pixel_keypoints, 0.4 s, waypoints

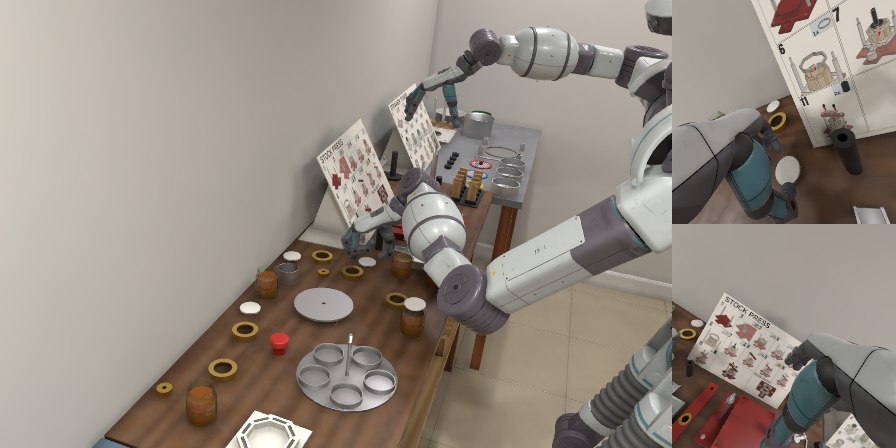R 288 -313 1900, -7 90 44, -94 -20 27, 119, tips 21 -14 152, 30 130 154, 6 130 155. L 86 93 1755, -6 90 43, 100 4 7, 35, tips 23 -20 140, 23 -97 142, 8 -54 93. Base. Camera 862, 7 -90 -43

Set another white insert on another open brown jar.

R600282500t500500500i500500500m500500500 L533500505541559505518557505t500500500i500500500m500500500 B500500500
